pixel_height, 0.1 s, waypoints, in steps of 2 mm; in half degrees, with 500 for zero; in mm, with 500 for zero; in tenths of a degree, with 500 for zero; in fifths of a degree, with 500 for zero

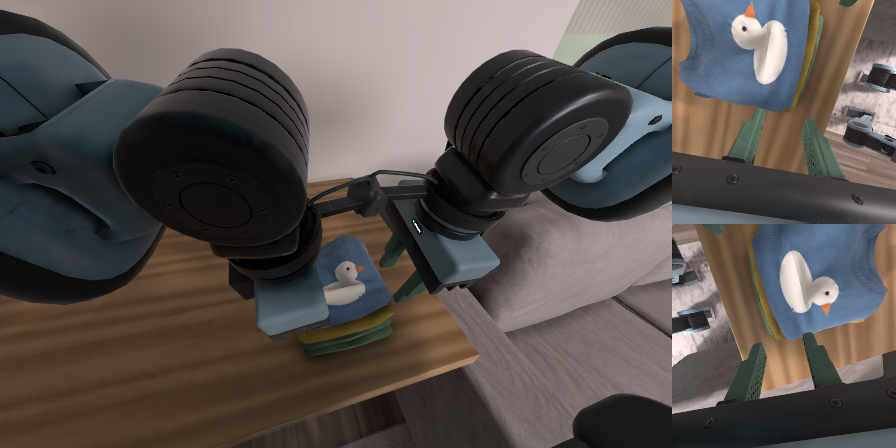R 80 242 192, -19 97 17, -25 -21 95, 40. L -38 242 157, 5 97 24, 27 21 -94, 40. Base. Head -16 38. Camera 1166, 0 62 78, 100 0 0

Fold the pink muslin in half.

R395276462501500500500 L304299462501500500500 B501502500
